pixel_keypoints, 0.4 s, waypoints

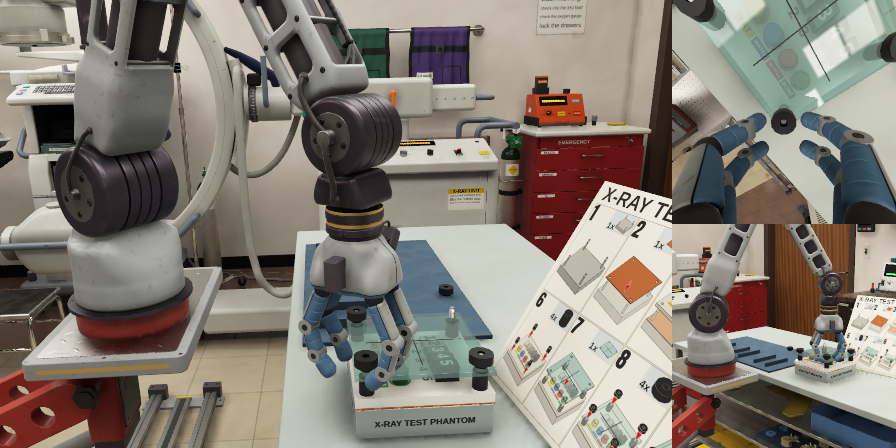R 25 153 598, 3 96 27, 86 11 -50, 38, tips 19 -27 147, 18 27 147, -18 26 146, -18 -27 147. Base. Camera 405, -3 -96 -26

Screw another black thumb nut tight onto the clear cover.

R536551500516714456557696542t500500500i500500500m500500500r500500500 B500500500
